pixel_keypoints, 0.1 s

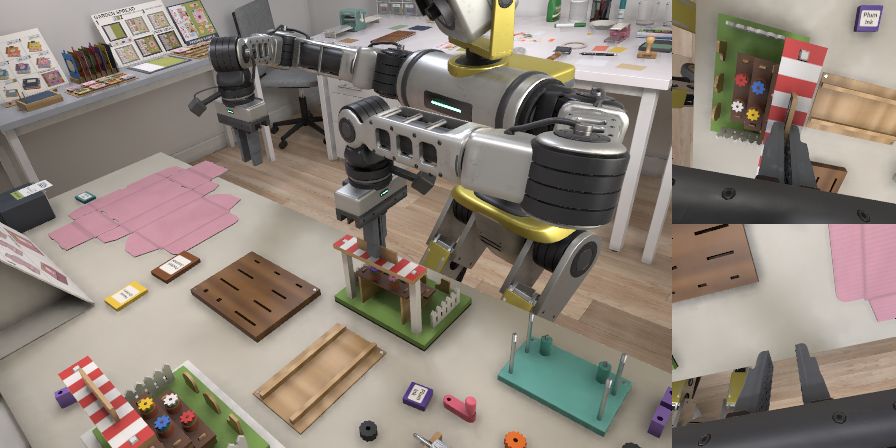R -174 -138 1035, 11 84 54, -72 -31 62, 25. L 64 37 793, 11 84 53, -69 45 -57, 3. Base. Camera 617, -12 -84 -54

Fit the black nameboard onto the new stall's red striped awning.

R403315500 L534433500532541495547525505 B500500500
